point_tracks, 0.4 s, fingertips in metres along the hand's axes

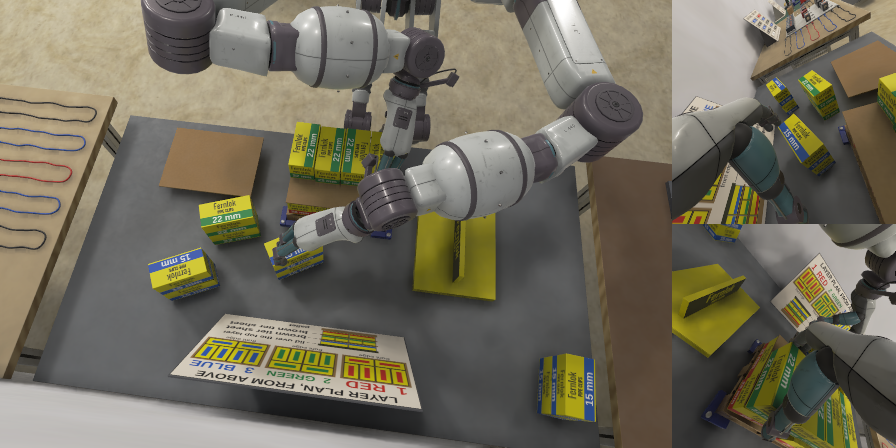R 107 -154 1022, -28 33 90, -12 92 -38, 119, tips 21 -14 151, 30 136 150, 7 126 154. L -35 47 921, -1 38 93, 98 -20 9, 119, tips 22 23 147, 30 -139 148, 6 -139 150. Camera 1037, 1 -38 -93
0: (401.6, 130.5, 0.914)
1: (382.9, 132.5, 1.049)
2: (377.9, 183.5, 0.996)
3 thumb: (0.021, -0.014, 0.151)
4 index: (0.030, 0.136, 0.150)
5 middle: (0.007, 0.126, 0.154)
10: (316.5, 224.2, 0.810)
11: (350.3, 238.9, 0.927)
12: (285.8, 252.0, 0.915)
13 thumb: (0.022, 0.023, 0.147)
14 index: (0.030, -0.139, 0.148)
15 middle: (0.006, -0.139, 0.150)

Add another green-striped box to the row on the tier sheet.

0: (401.4, 130.5, 0.914)
1: (382.8, 132.5, 1.048)
2: (377.7, 183.5, 0.996)
3 thumb: (0.021, -0.017, 0.150)
4 index: (0.030, 0.140, 0.148)
5 middle: (0.007, 0.132, 0.154)
10: (316.5, 224.2, 0.810)
11: (350.3, 238.9, 0.927)
12: (285.8, 252.1, 0.915)
